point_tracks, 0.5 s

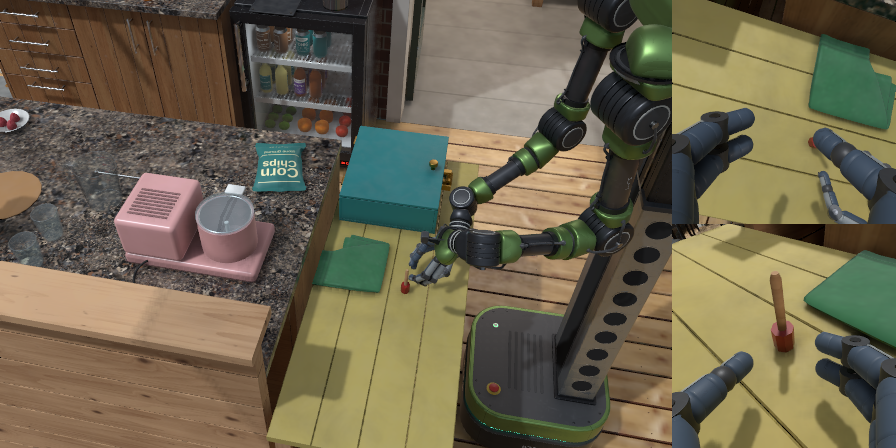R 242 132 1854, -73 68 0, -55 -59 59, 48, tips 0 -33 146, 12 32 146, -12 32 147. L 203 109 1647, -57 49 66, 5 -78 62, 46, tips 0 32 145, 12 -31 147, -12 -31 146. Base. Camera 1472, -1 -70 -72
0: (452.2, 240.8, 1.855)
1: (428.6, 277.4, 1.834)
2: (413.5, 262.1, 1.874)
3: (0.000, -0.033, 0.146)
4: (0.012, 0.032, 0.146)
5: (-0.012, 0.032, 0.147)
10: (448.7, 243.8, 1.567)
11: (415.7, 255.7, 1.667)
12: (416.5, 277.3, 1.626)
13: (0.000, 0.032, 0.145)
14: (0.012, -0.031, 0.147)
15: (-0.012, -0.031, 0.146)
base: (0.000, 0.000, 0.000)

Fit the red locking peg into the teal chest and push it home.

0: (451.6, 243.5, 1.853)
1: (427.3, 279.8, 1.834)
2: (412.6, 264.2, 1.875)
5: (-0.012, 0.031, 0.146)
10: (448.8, 243.8, 1.567)
11: (415.8, 255.7, 1.667)
12: (416.5, 277.2, 1.626)
13: (0.000, 0.031, 0.145)
15: (-0.012, -0.032, 0.146)
